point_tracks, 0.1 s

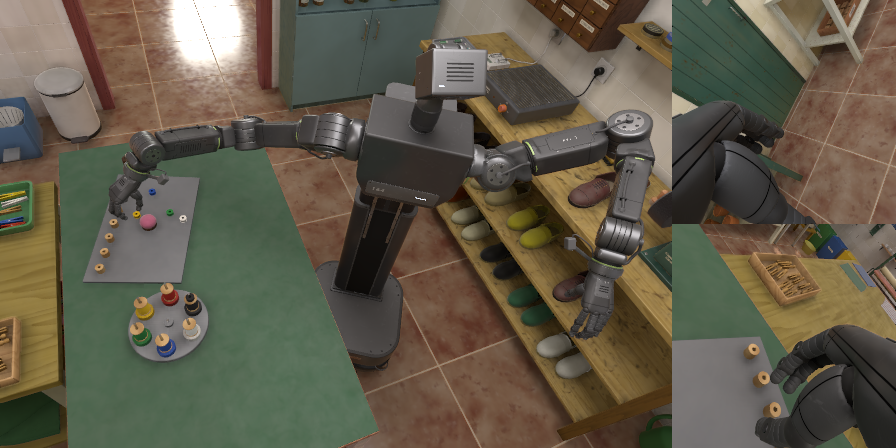R -570 -35 1191, -12 60 79, -74 48 -48, 29, tips 13 18 105, 20 60 106, 5 60 105, -8 34 55, -18 32 50. L 533 202 969, -12 59 79, 18 -77 61, 81, tips 13 10 103, 18 -89 104, 3 -90 105, -11 -90 102, -24 -88 86. Base. Camera 1156, 12 -60 -79
0: (117.7, 181.2, 1.096)
1: (138.3, 206.4, 1.203)
2: (121.1, 214.7, 1.179)
3: (0.013, 0.018, 0.105)
4: (0.020, 0.060, 0.106)
5: (0.005, 0.060, 0.105)
6: (-0.008, 0.034, 0.055)
7: (-0.018, 0.032, 0.050)
10: (603.8, 287.0, 0.873)
11: (567.3, 292.8, 0.999)
12: (574.3, 333.0, 0.938)
13: (0.013, 0.010, 0.103)
14: (0.018, -0.089, 0.104)
15: (0.003, -0.090, 0.105)
16: (-0.011, -0.090, 0.102)
17: (-0.024, -0.088, 0.086)
base: (0.000, 0.000, 0.000)

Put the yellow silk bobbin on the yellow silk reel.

0: (114.6, 166.8, 1.137)
1: (135.1, 192.6, 1.243)
2: (117.9, 199.4, 1.221)
7: (-0.018, 0.032, 0.049)
10: (603.8, 287.0, 0.873)
11: (567.3, 292.8, 0.999)
12: (574.4, 333.0, 0.938)
